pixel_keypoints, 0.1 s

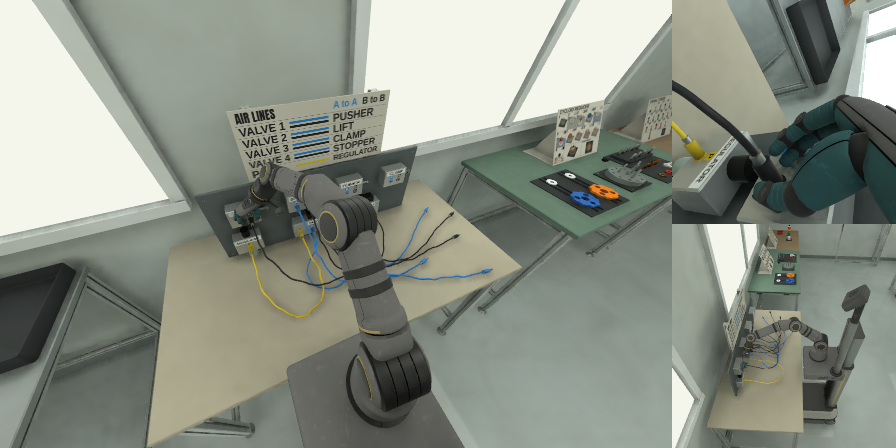R -288 -12 755, -13 42 90, -92 28 -26, 24, tips 13 21 104, 19 57 105, 5 57 105. Base. Camera 758, 0 -69 -72

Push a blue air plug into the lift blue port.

R405464475419489477409494480t500500500i501500500m499500500 B500500500
